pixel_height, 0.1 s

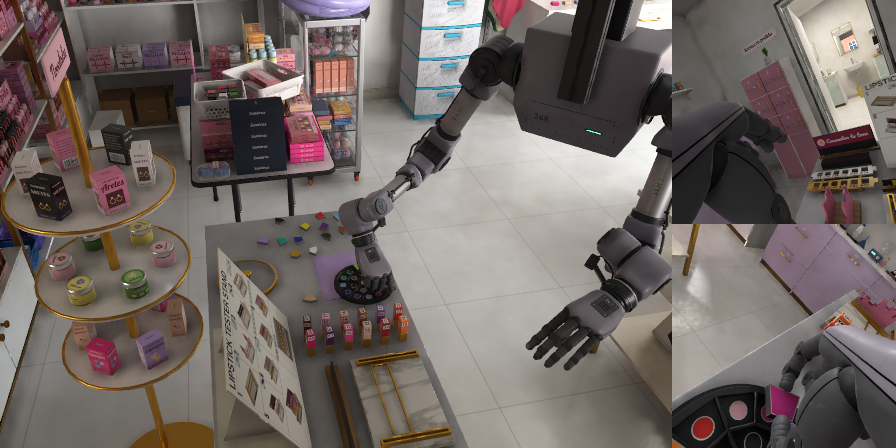R 119 1075 1195, 0 100 -1, 50 -1 -86, 11, tips 15 27 108, 22 62 109, 5 45 62, -12 43 56, -28 40 51. L 386 790 729, -53 84 -13, 63 49 59, 96, tips 15 12 123, 26 -105 124, 5 -106 125, -16 -106 122, -40 -102 103. Base. Camera 1102, 0 58 81, 100 0 0

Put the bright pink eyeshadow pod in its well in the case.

R377291017500503499489t501506498i500495498m500500500r500500500l500500500 B500500500
